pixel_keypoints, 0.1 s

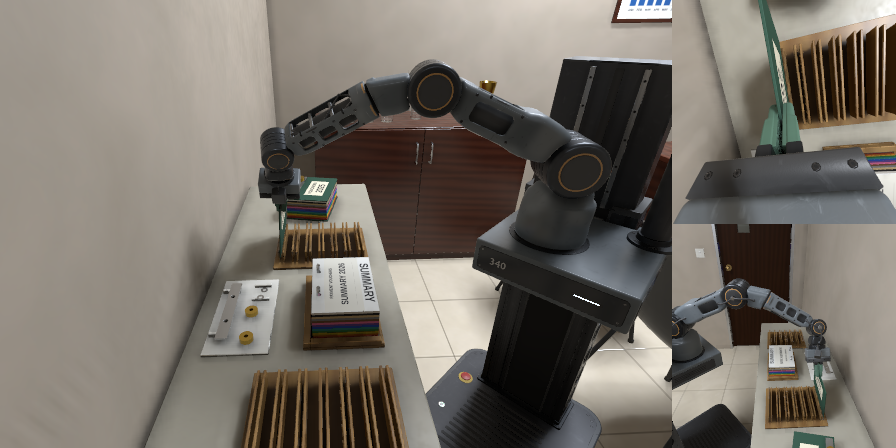R -138 -53 987, -6 56 82, 100 2 6, 3. Base. Camera 569, -1 -89 -46

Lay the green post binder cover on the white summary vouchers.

R441390459442442463448442463 B500500500
